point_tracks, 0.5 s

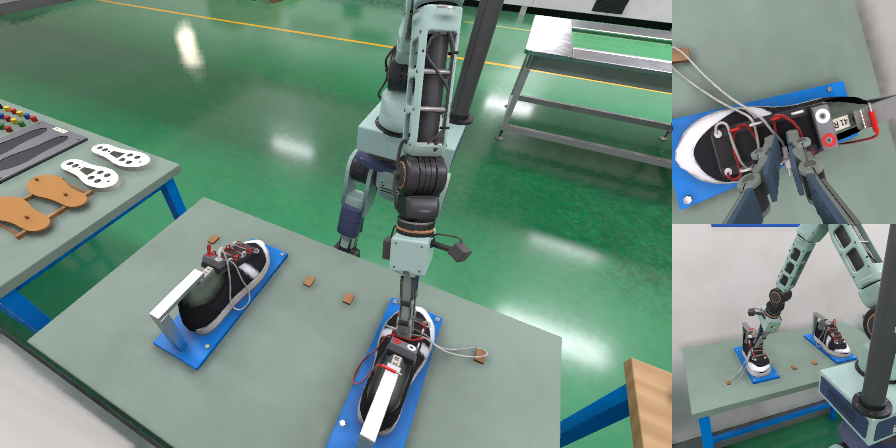R 131 189 620, -3 96 27, -40 24 -88, 12. Base. Camera 698, 2 -71 -71
0: (410.6, 264.4, 0.587)
1: (406.6, 319.6, 0.634)
2: (403.0, 328.2, 0.606)
base: (0.000, 0.000, 0.000)

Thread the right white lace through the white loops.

0: (414.4, 261.7, 0.584)
1: (407.4, 316.6, 0.633)
2: (403.8, 325.2, 0.604)
